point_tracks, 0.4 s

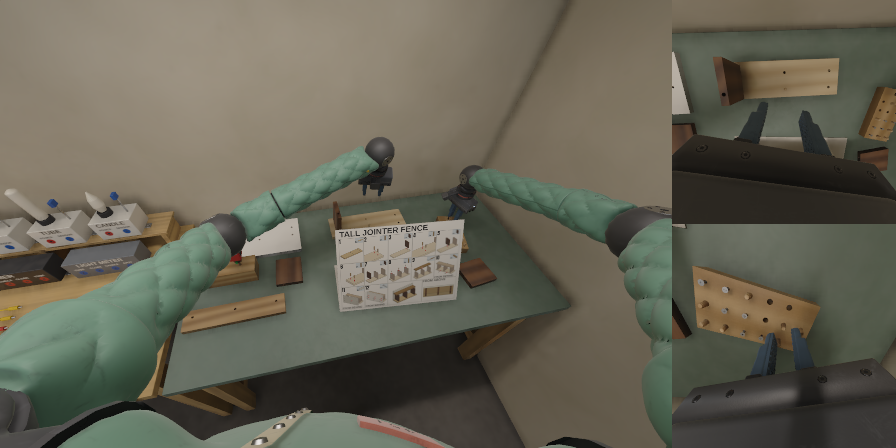R 505 -34 1083, 1 67 74, -44 -66 60, 22. L 134 -119 939, 2 46 89, 100 6 -5, 45. Base. Camera 859, 0 -67 -74
0: (462.9, 194.1, 0.994)
1: (456.2, 218.3, 1.070)
2: (449.2, 212.1, 1.095)
10: (375.0, 170.3, 0.832)
11: (379.8, 191.5, 0.937)
12: (362.3, 190.7, 0.941)
base: (0.000, 0.000, 0.000)

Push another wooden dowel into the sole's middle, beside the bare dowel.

0: (459.5, 193.2, 1.027)
1: (453.3, 216.7, 1.103)
2: (446.6, 210.7, 1.128)
10: (374.8, 170.3, 0.833)
11: (379.6, 191.5, 0.938)
12: (362.2, 190.7, 0.941)
